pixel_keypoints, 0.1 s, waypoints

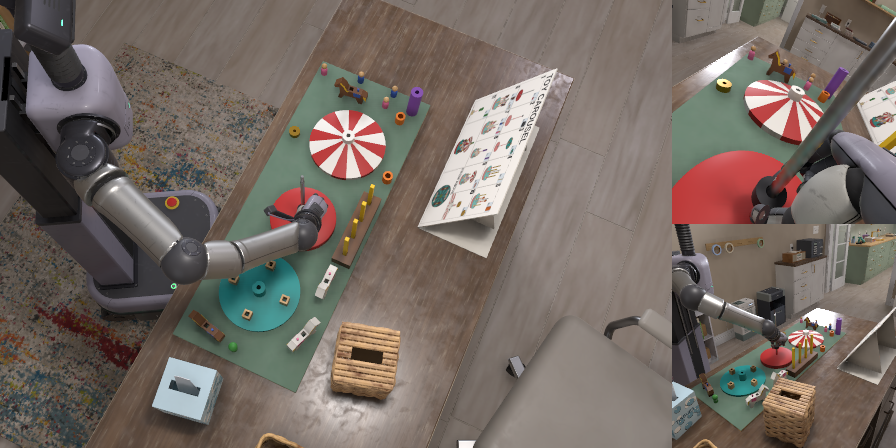R -79 -37 1706, -33 10 94, 64 -71 30, 14, tips 13 20 104, 13 56 105, 6 37 56, -8 35 49. Base. Camera 1671, 4 -35 -93

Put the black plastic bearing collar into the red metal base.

R481473515465486516470478513t501506499i501495499m500500499r500501499 B500500500
